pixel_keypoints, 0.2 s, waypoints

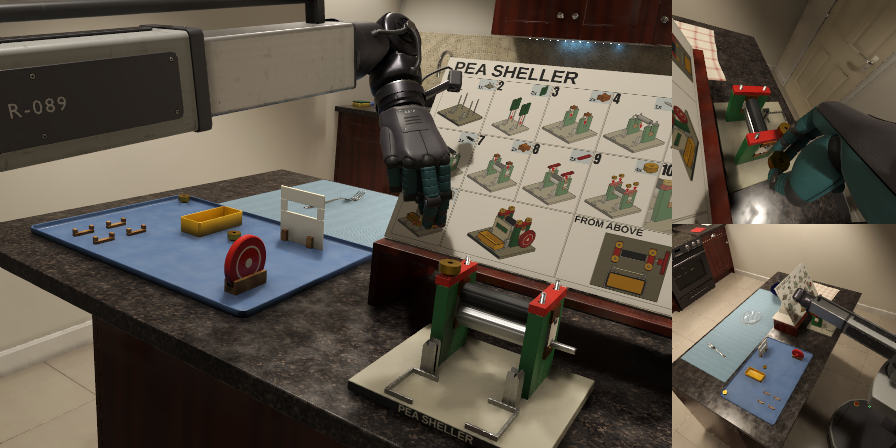R 119 -14 781, 9 94 33, 15 32 -94, 17, tips 15 32 121, 23 65 123, 7 64 123, -8 29 69, -17 28 63. Base. Camera 381, 7 -95 -29

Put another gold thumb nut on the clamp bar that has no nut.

R621344441621489435627497451t502518493i498489497m500493497r500500499l501500501
